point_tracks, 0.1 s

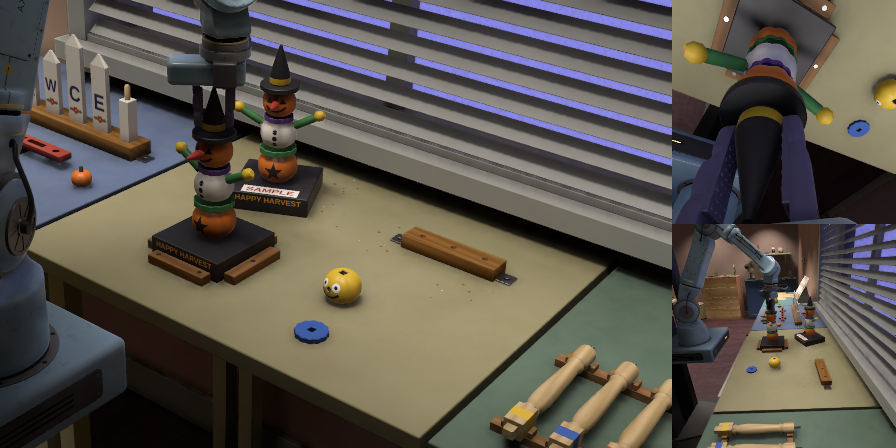R -155 -148 1564, -5 88 46, 100 1 9, 30. Camera 817, 5 -88 -46
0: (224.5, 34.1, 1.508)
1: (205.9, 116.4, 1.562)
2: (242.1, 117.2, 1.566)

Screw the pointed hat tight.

0: (222.9, 37.0, 1.503)
1: (216.1, 118.5, 1.562)
2: (228.7, 121.3, 1.556)
